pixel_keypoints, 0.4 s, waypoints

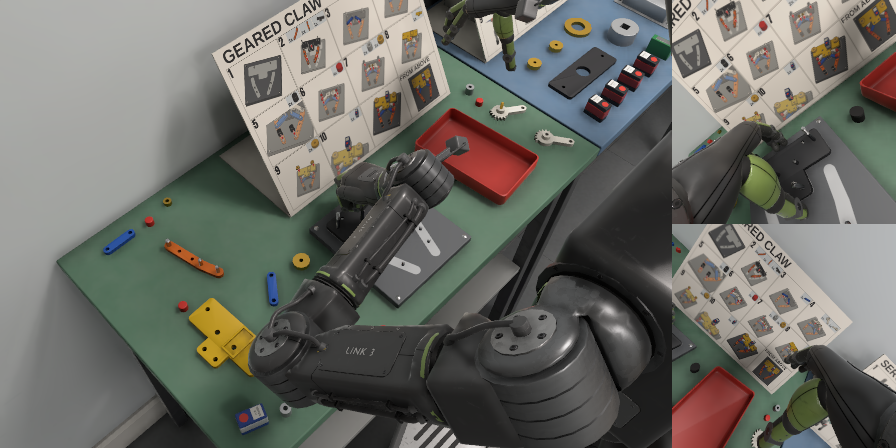R 236 -287 1092, 0 58 82, -81 -48 34, 96, tips 15 -12 123, 21 106 124, 4 106 125, -13 107 122, -28 104 102. L 55 -23 1096, 0 55 83, 69 60 -40, 81, tips 15 6 124, 23 -90 125, 6 -89 124, -10 -43 56, -22 -42 51. Base. Camera 915, 0 -57 -82

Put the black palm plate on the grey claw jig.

R655149500t500500500i500500500m500500500r500500500l500500500 L535398483556497483510440486t500496500i500495500m500493501r500502504l501501503 B500500500
